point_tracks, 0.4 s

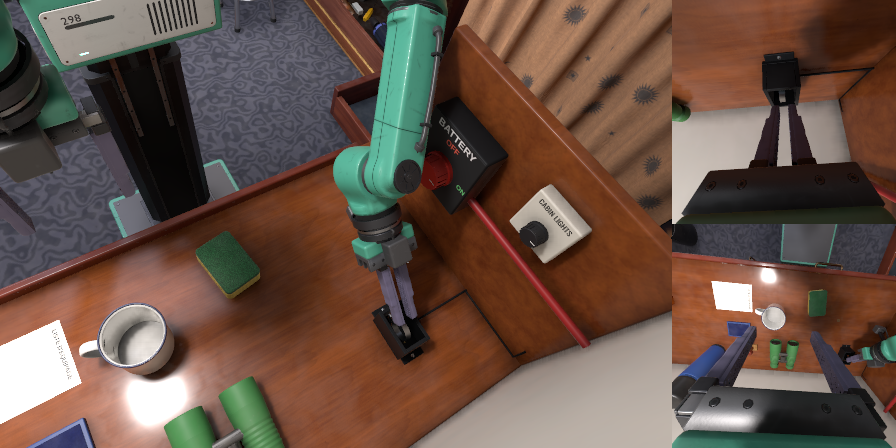R -244 -21 418, -13 46 88, 85 -41 34, 80. L 103 135 678, 29 89 35, 85 -40 34, 12. Camera 1576, 13 -46 -88
0: (8.9, 114.8, 0.313)
1: (15.7, 222.7, 0.401)
2: (127.9, 180.9, 0.435)
10: (383.2, 242.3, 0.636)
11: (411.3, 307.2, 0.683)
12: (394.4, 317.1, 0.672)

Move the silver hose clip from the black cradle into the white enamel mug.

0: (9.1, 114.5, 0.313)
1: (15.8, 222.5, 0.401)
2: (128.0, 180.8, 0.435)
10: (383.1, 244.2, 0.639)
11: (411.1, 308.6, 0.686)
12: (394.3, 318.5, 0.675)
